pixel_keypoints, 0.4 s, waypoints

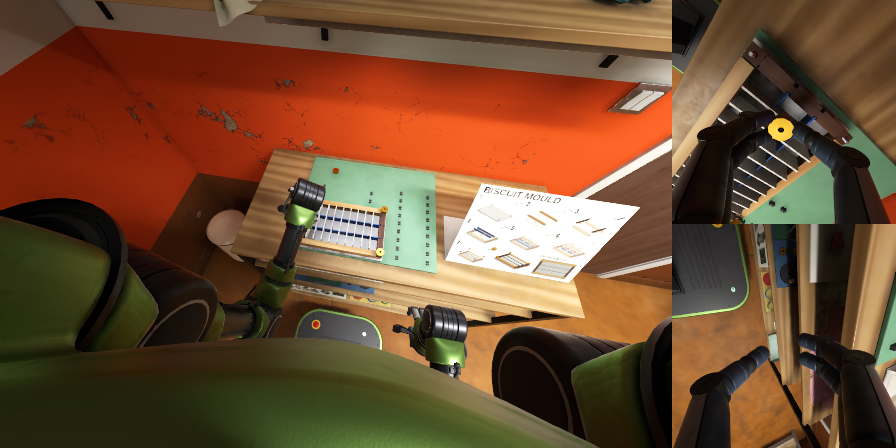R 245 315 719, 7 10 99, 16 -98 8, 31, tips 0 -25 145, 12 23 147, -12 23 146. L -103 -29 807, 0 46 89, -44 -80 41, 18, tips 0 16 145, 12 -18 146, -12 -18 146. Base. Camera 1614, 0 -46 -89

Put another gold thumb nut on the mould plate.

R587667499574660499576630500t500500500i500500500m500501501 L454489471460509471462517478t500491497i500507498m500508497 B500500500
